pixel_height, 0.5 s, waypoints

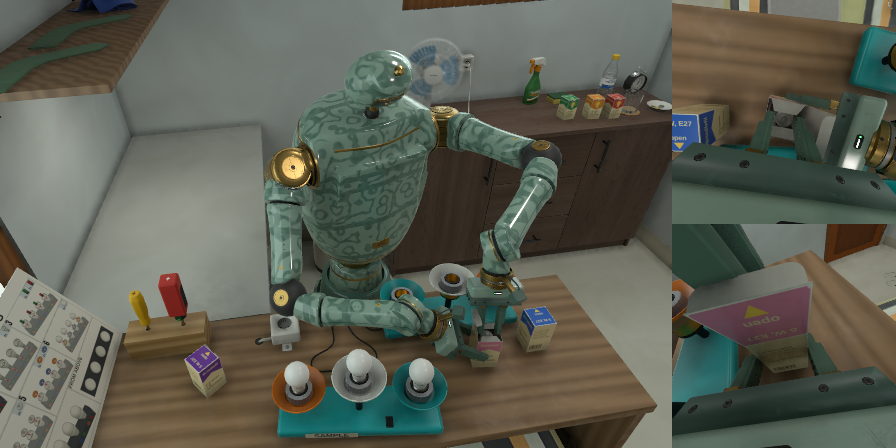R 311 900 683, 85 53 -1, -1 0 -100, 54. L 325 838 685, -1 97 -25, -100 -1 1, 29. Base. Camera 949, -2 61 79, 100 3 0

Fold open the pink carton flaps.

R478344049500500500497 L487329104500500499500 B500500500
